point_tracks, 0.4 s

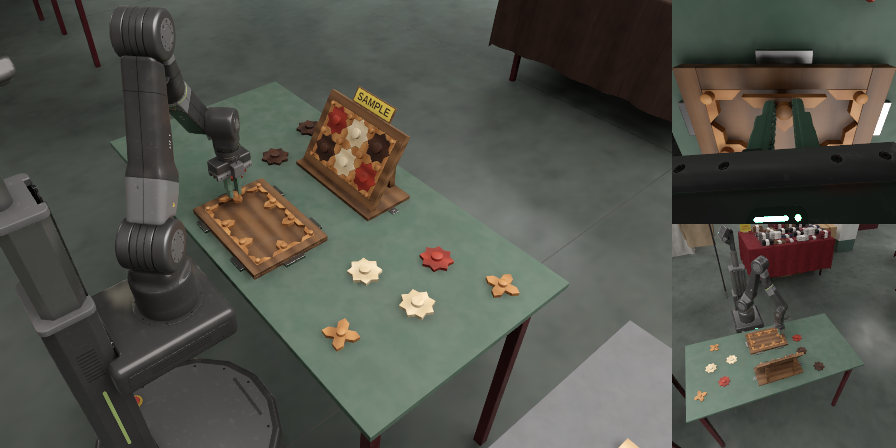R -286 -92 1607, 0 74 67, 73 -46 51, 16. Base. Camera 1061, 0 -74 -67
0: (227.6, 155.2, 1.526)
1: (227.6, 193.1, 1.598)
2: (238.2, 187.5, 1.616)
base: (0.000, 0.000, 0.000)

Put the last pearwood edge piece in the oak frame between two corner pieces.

0: (227.6, 158.2, 1.535)
1: (230.0, 194.5, 1.611)
2: (235.8, 191.4, 1.621)
